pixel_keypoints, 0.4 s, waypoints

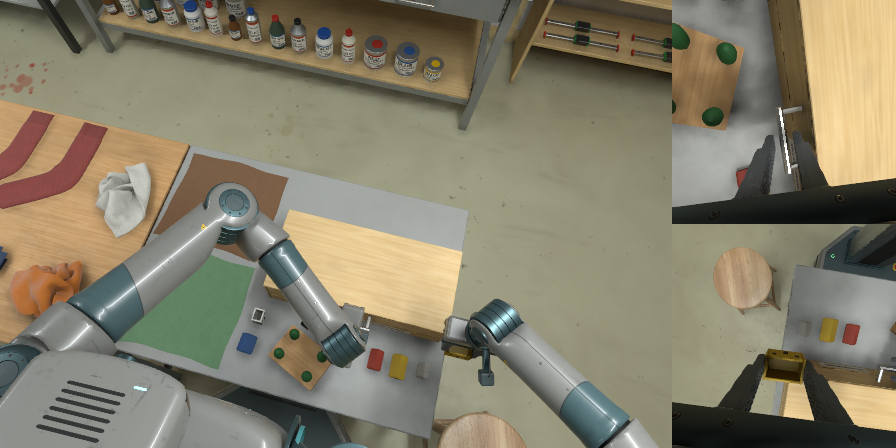R 279 280 1068, -1 40 92, -97 -23 10, 55. L 38 253 1175, 9 8 99, 24 -97 5, 28. Base. Camera 1265, 0 -40 -92

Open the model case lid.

R636669500637689500607678500 L511661500515638500512662501 B500500500
